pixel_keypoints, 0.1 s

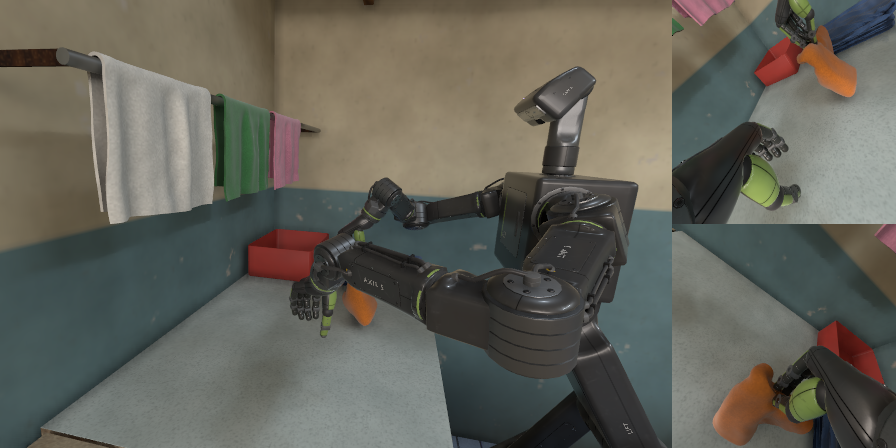R 46 106 972, 5 98 18, -95 -1 32, 3, tips 15 34 125, 22 51 126, 4 52 127, -13 47 122, -28 49 110. L -38 210 716, -7 96 29, 39 29 -87, 49, tips 14 -15 125, 21 -79 125, 4 -79 125, -13 -80 121, -28 -82 109. Base. Camera 487, 4 -98 -21

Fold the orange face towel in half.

R515477501519538503514538500t505539481i497476488m501486491r500500500l500500500 L485568500487657504477633496t500500500i500500500m500499500r500500500l500501500 B500500500
